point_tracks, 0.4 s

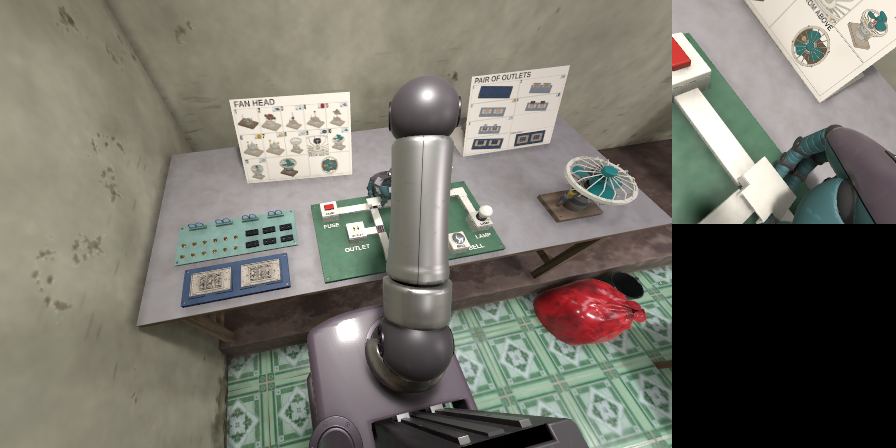R 150 -87 935, 3 69 73, -53 -60 59, 30, tips 15 24 124, 23 72 125, 6 66 125, -10 43 56, -22 42 51. Base. Camera 1607, 0 -55 -84
0: (380.3, 170.6, 0.847)
1: (381.6, 202.6, 0.920)
2: (372.8, 194.9, 0.949)
3: (0.015, 0.024, 0.124)
4: (0.023, 0.072, 0.125)
5: (0.006, 0.066, 0.125)
6: (-0.010, 0.043, 0.056)
7: (-0.022, 0.042, 0.051)
base: (0.000, 0.000, 0.000)

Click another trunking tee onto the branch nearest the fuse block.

0: (379.5, 171.6, 0.853)
1: (379.4, 202.2, 0.929)
2: (373.4, 196.8, 0.950)
3: (0.017, 0.041, 0.121)
4: (0.023, 0.065, 0.124)
5: (0.006, 0.057, 0.122)
7: (-0.021, 0.041, 0.052)
